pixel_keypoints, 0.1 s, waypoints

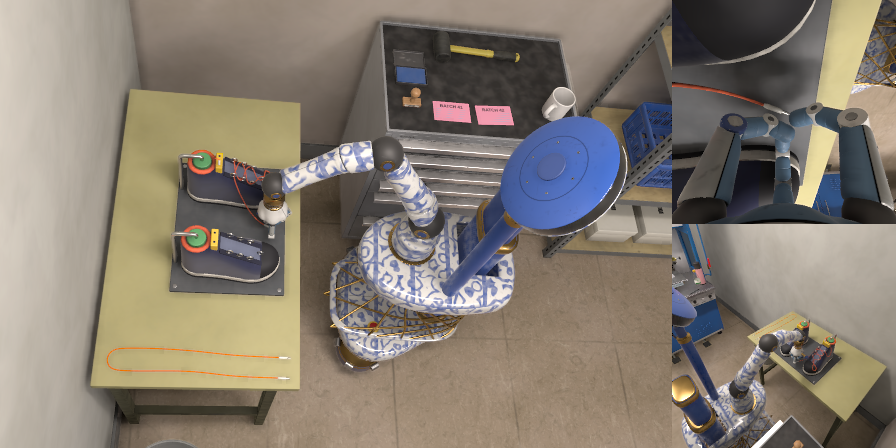R -200 5 2133, -11 45 89, 86 48 -14, 7, tips 0 3 122, 14 7 133, -14 6 133. Base. Camera 1962, 17 -43 -89

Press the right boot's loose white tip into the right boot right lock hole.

R437473498431494499439506497t500482510i502502500m498502500 B500500500
